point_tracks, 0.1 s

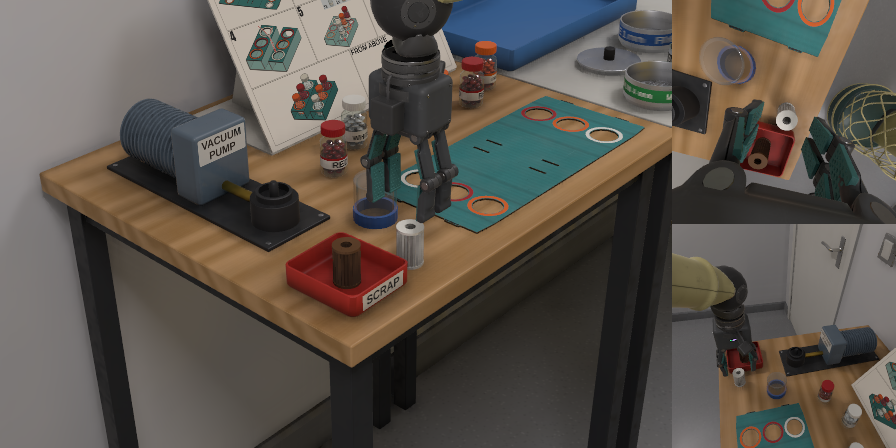R 84 -37 1250, 2 86 51, 73 33 -59, 62. Camera 697, -3 -86 -51
0: (409.1, 95.5, 1.189)
1: (380.6, 180.1, 1.274)
2: (435.3, 202.4, 1.225)

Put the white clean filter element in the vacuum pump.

0: (409.7, 101.1, 1.192)
1: (381.3, 185.0, 1.278)
2: (435.8, 207.4, 1.229)
